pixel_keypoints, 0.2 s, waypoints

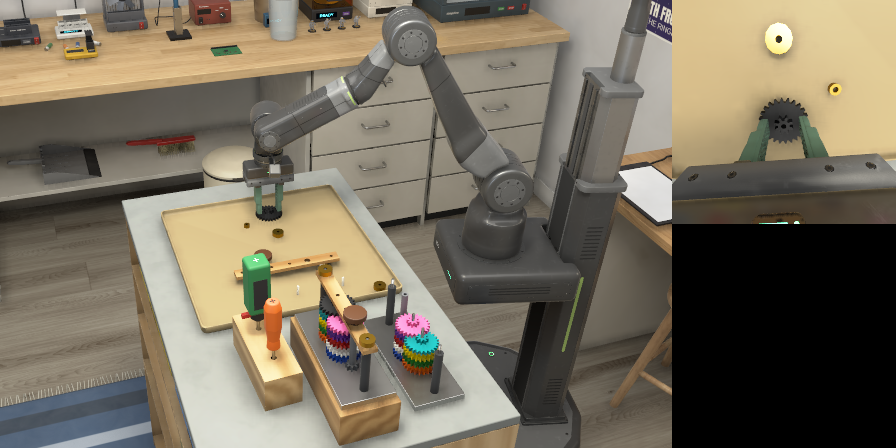R -160 -41 1990, -3 84 54, -95 15 -29, 36. Base. Camera 1084, 3 -84 -55

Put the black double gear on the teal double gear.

R432406500437472497428473503 B500500500
